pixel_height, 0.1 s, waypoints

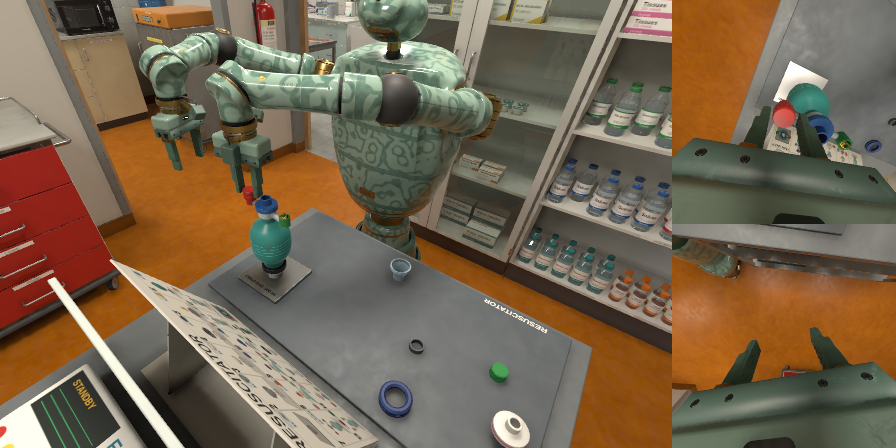R -363 388 772, 0 100 0, -35 0 -94, 70. L -181 384 624, 0 100 -1, 90 0 -44, 37. Base. Camera 625, 1 61 79, 100 -2 0

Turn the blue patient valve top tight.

R188157237500500500500 L248188241500501500497 B500499500
